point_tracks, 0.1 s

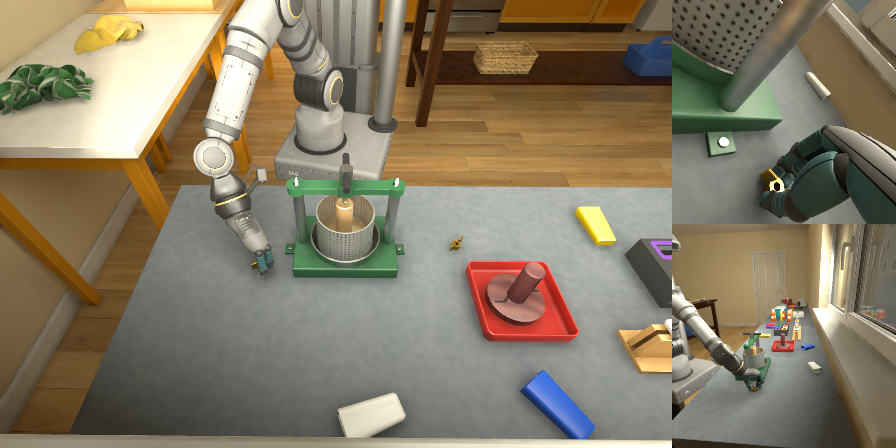R -144 75 689, -1 67 74, 54 62 -56, 13, tips 13 24 105, 18 50 105, 3 50 105. Base. Camera 576, 0 -67 -74
0: (251.1, 219.4, 0.601)
1: (258.0, 255.3, 0.699)
2: (265.3, 267.0, 0.680)
3: (0.013, 0.024, 0.105)
4: (0.018, 0.050, 0.105)
5: (0.003, 0.050, 0.105)
base: (0.000, 0.000, 0.000)

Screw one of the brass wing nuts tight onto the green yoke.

0: (251.1, 219.5, 0.601)
1: (259.4, 257.6, 0.695)
2: (263.7, 264.6, 0.684)
3: (0.013, 0.031, 0.103)
4: (0.018, 0.048, 0.104)
5: (0.003, 0.047, 0.104)
